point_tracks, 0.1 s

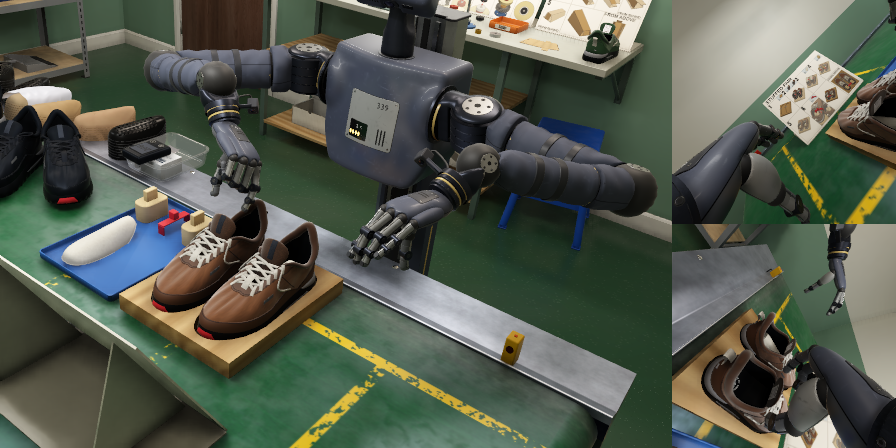R -198 -50 1294, -32 93 18, 79 37 -50, 43, tips 15 7 124, 16 86 126, 6 44 74, -10 40 66, -22 39 59. L 72 56 1100, -40 90 19, 72 18 67, 96, tips 15 12 123, 21 -106 124, 4 -106 125, -13 -107 122, -28 -104 102. Base. Camera 1608, 9 -85 -51
0: (248.9, 135.4, 1.272)
1: (218.1, 190.5, 1.309)
2: (241.8, 202.1, 1.278)
3: (0.015, 0.007, 0.124)
4: (0.016, 0.086, 0.126)
5: (0.006, 0.044, 0.074)
6: (-0.010, 0.040, 0.066)
7: (-0.022, 0.039, 0.059)
10: (411.6, 189.6, 1.078)
11: (403.8, 262.8, 1.139)
12: (354.8, 252.3, 1.061)
13: (0.015, 0.012, 0.123)
14: (0.021, -0.106, 0.124)
15: (0.004, -0.106, 0.125)
16: (-0.013, -0.107, 0.122)
17: (-0.028, -0.104, 0.102)
base: (0.000, 0.000, 0.000)

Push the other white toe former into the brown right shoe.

0: (228.6, 130.4, 1.296)
1: (197.8, 184.5, 1.331)
2: (221.0, 195.9, 1.300)
3: (0.015, 0.007, 0.125)
5: (0.006, 0.043, 0.073)
7: (-0.021, 0.038, 0.059)
10: (401.1, 186.0, 1.088)
11: (394.0, 258.8, 1.149)
12: (344.8, 248.1, 1.071)
13: (0.016, 0.012, 0.123)
17: (-0.028, -0.105, 0.102)
